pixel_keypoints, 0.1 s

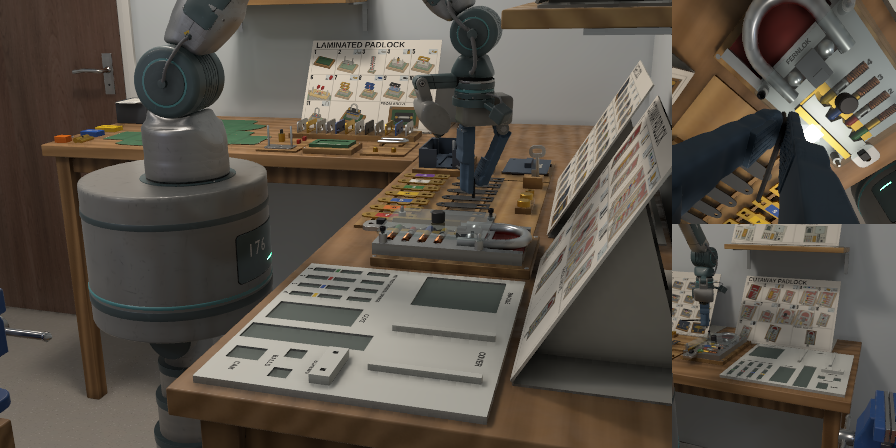R 224 -66 1307, 2 95 32, -99 7 -15, 4. Base. Camera 423, -3 -96 -29

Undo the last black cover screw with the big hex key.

R626333495631440492619439499 B500500500
